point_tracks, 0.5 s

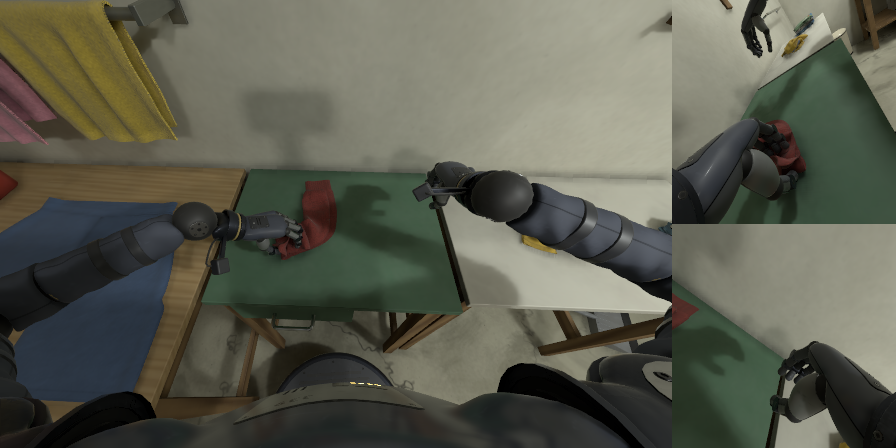R 228 -67 557, 1 36 93, 4 -93 36, 31, tips 15 24 124, 21 70 125, 4 70 125, -12 71 122, -27 73 110. L -128 60 604, 19 51 84, -90 43 -7, 36, tips 16 -24 123, 21 -74 125, 4 -77 125, -13 -76 122, -28 -78 109. Base. Head -3 54. Camera 1343, 0 -59 -81
0: (454.5, 165.0, 0.445)
1: (432.3, 204.7, 0.548)
2: (430.1, 185.5, 0.566)
3: (0.015, 0.024, 0.124)
4: (0.021, 0.070, 0.125)
5: (0.004, 0.070, 0.125)
6: (-0.012, 0.071, 0.122)
7: (-0.027, 0.073, 0.110)
10: (264.8, 222.5, 0.504)
11: (275.1, 251.3, 0.602)
12: (295.1, 241.7, 0.606)
13: (0.016, -0.024, 0.123)
14: (0.021, -0.074, 0.125)
15: (0.004, -0.077, 0.125)
16: (-0.013, -0.076, 0.122)
17: (-0.028, -0.078, 0.109)
base: (0.000, 0.000, 0.000)
head: (-0.060, 0.942)

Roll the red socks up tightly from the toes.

0: (454.5, 164.8, 0.445)
1: (432.3, 204.6, 0.548)
2: (430.0, 185.3, 0.566)
10: (259.1, 225.0, 0.504)
11: (277.0, 250.9, 0.605)
12: (291.8, 242.7, 0.604)
13: (0.016, -0.032, 0.123)
14: (0.021, -0.066, 0.124)
15: (0.004, -0.071, 0.125)
16: (-0.013, -0.064, 0.122)
17: (-0.028, -0.067, 0.109)
head: (-0.057, 0.939)
